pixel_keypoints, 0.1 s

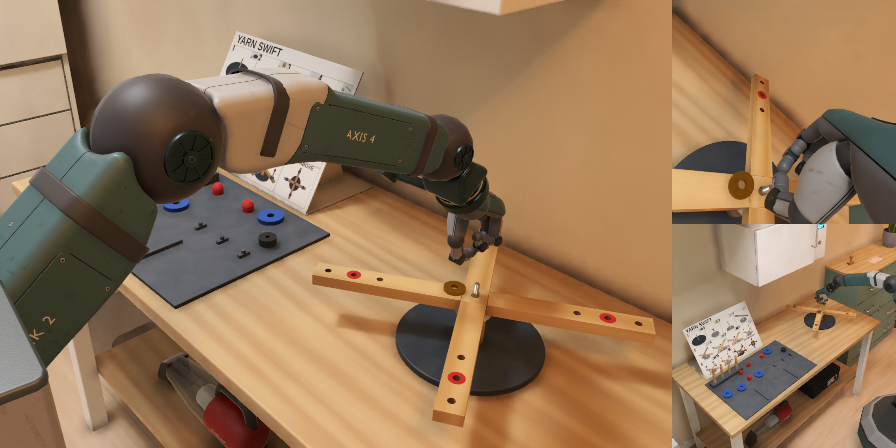R 189 51 946, -2 87 49, 75 -32 58, 0, tips 18 36 106, 19 52 108, 6 44 74. Base. Camera 655, 1 -87 -49

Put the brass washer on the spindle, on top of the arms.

R643438500626559497639547503t499488500i498514500m500500500 B500500500
